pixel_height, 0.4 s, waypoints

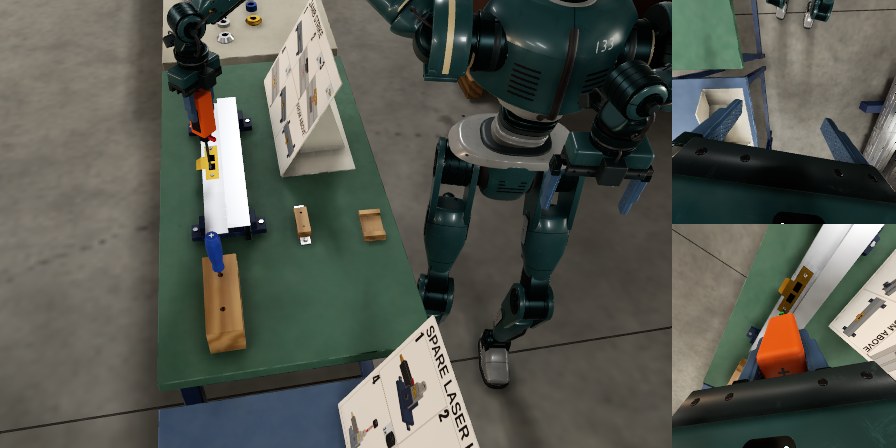R -282 828 1093, -1 100 -1, 57 1 82, 42. L 398 676 673, 0 100 0, 100 0 -8, 110. Base. Camera 1070, 1 74 68, 100 -2 0

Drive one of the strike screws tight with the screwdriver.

R202114231500500500490 L584202393 B500500500
